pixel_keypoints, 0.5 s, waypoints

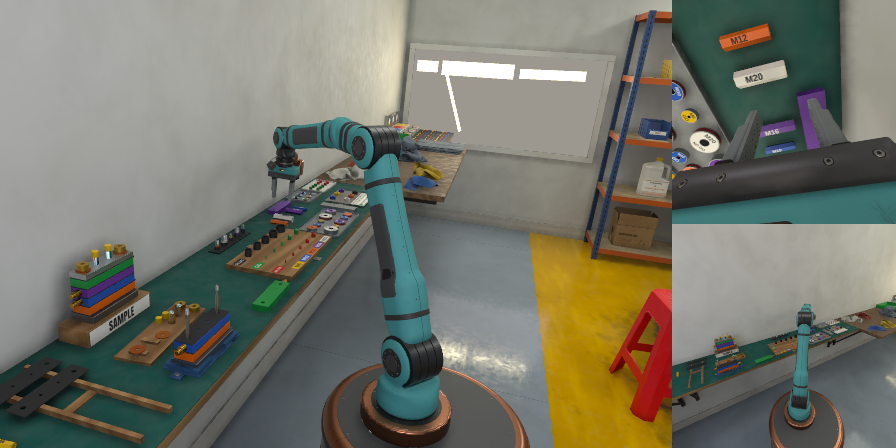R -207 -108 1994, -11 94 33, -95 -20 25, 56. Base. Camera 1442, 6 -94 -32

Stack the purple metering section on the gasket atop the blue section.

R447411545454458545437452544 B500500500
